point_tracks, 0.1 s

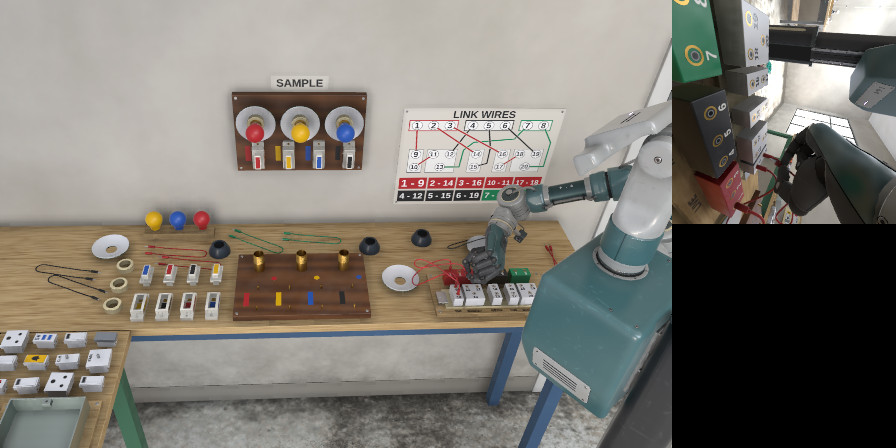R 311 124 1428, -83 53 18, 23 62 -75, 0, tips 18 38 107, 19 53 109, 6 45 63, -10 43 56, -22 42 51. Base. Camera 1916, 3 -78 -63
0: (507.2, 248.6, 1.406)
1: (461.8, 271.4, 1.436)
2: (465.0, 277.1, 1.421)
3: (0.018, 0.038, 0.107)
4: (0.019, 0.053, 0.109)
5: (0.006, 0.045, 0.063)
6: (-0.010, 0.043, 0.056)
7: (-0.022, 0.042, 0.051)
base: (0.000, 0.000, 0.000)

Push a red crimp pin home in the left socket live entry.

0: (509.3, 252.1, 1.414)
1: (462.4, 271.7, 1.437)
2: (465.7, 277.6, 1.422)
3: (0.022, 0.066, 0.084)
4: (0.026, 0.027, 0.085)
7: (-0.021, 0.042, 0.051)
